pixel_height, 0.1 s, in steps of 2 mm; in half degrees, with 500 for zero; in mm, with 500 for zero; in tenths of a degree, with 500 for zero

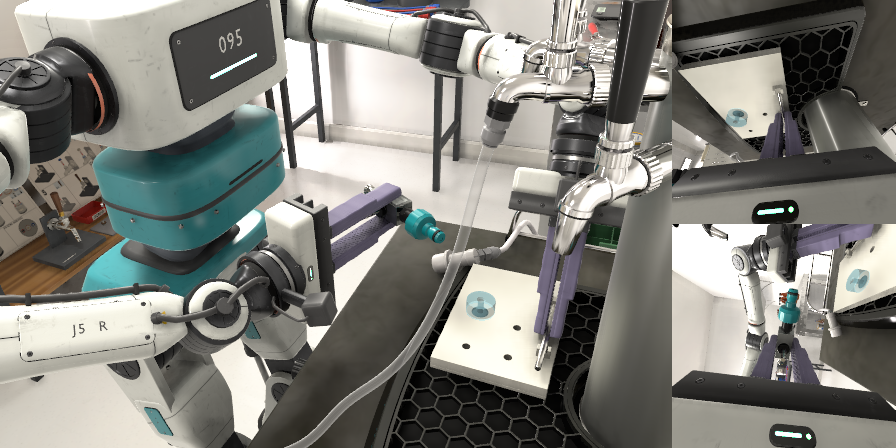R 36 364 604, 70 1 72, -1 100 0, 26. L 205 460 489, -23 85 -48, 90 0 -44, 5. Base. Camera 1417, -4 54 84, 100 7 0

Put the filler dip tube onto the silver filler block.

R387205527500500500474 L545301487502497500495
